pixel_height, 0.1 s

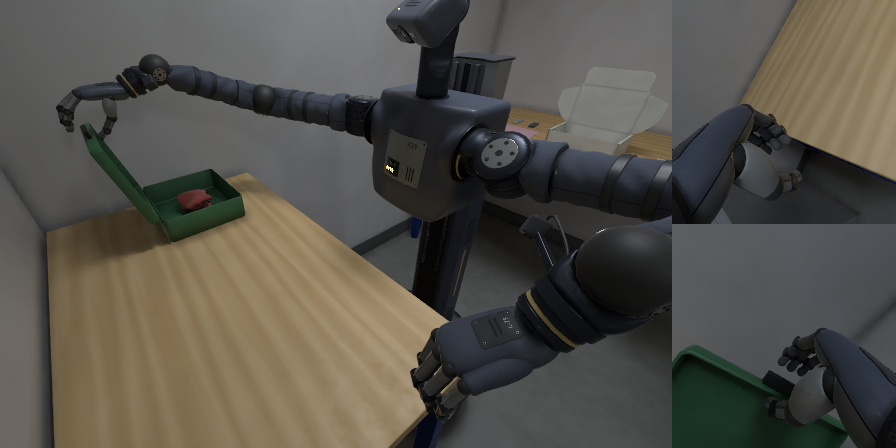R -607 228 765, -43 85 -29, -71 -52 -47, 43, tips 15 18 124, 21 76 125, 4 77 125, -13 77 121, -27 79 110. L 135 379 215, 0 100 0, 100 0 0, 36, tips 15 -21 124, 21 -72 125, 4 -72 125, -12 -73 122, -27 -75 109. Base. Camera 540, -1 56 83, 100 2 0

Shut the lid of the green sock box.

R090137294500500501501t500500500i500500500m500500500r500500500l500500500 L454381161500500500501t499501500i500500500m500500500r500500500l500500500 B500500500
